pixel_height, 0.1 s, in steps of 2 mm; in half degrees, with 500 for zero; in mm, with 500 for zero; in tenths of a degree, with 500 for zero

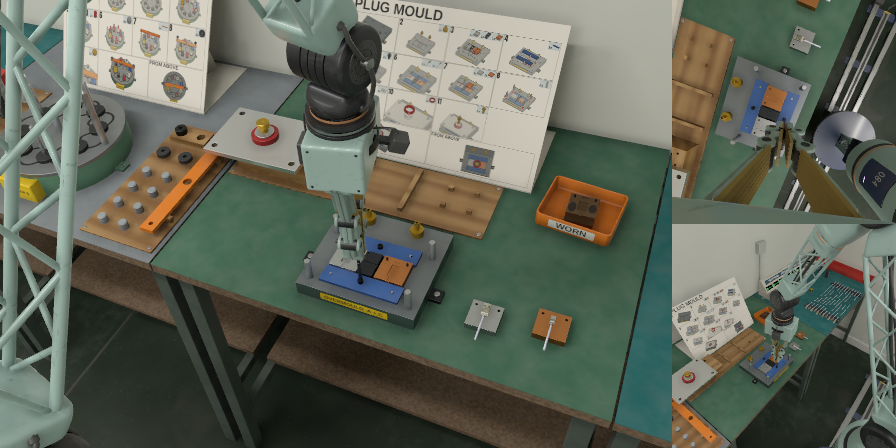R -43 765 697, -1 100 0, -22 0 -98, 3. Base. Camera 1672, -7 72 70, 100 9 0

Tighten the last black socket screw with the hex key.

R353243453500543499497 B500500500
